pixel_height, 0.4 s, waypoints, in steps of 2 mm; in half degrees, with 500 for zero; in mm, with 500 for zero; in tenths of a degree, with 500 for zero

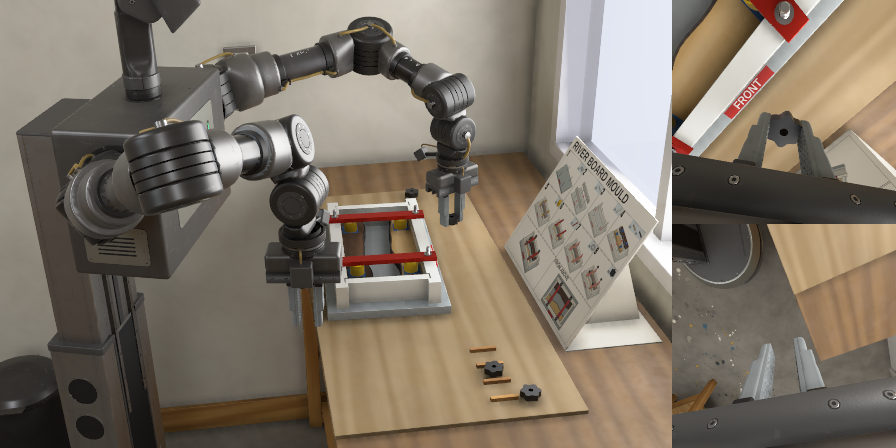R -72 768 1197, 0 100 0, 100 0 -7, 23. L 221 916 1812, 1 100 0, 83 -1 56, 30. Base. Camera 1904, -2 45 89, 100 4 0

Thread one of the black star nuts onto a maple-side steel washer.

R307316568 L432195508500403500470 B500500500
